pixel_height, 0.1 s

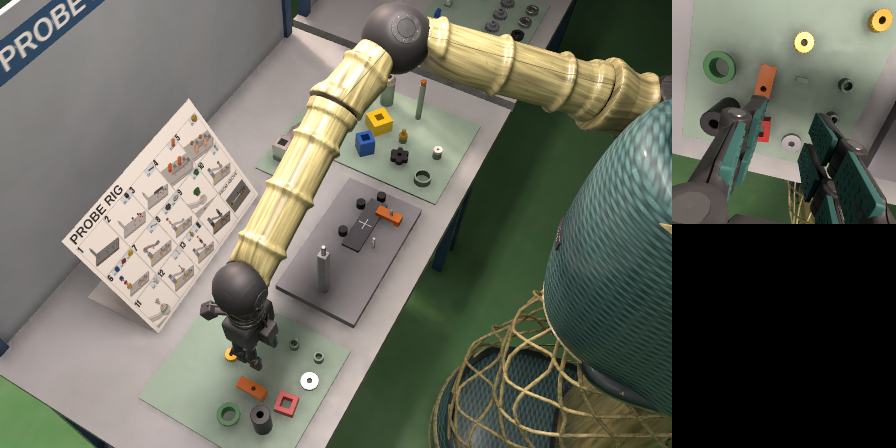R -137 1120 474, 2 100 0, 49 -1 87, 40. Base. Camera 1281, 1 83 56, 100 -1 0

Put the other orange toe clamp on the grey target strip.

R249366114500500501500 B500500500
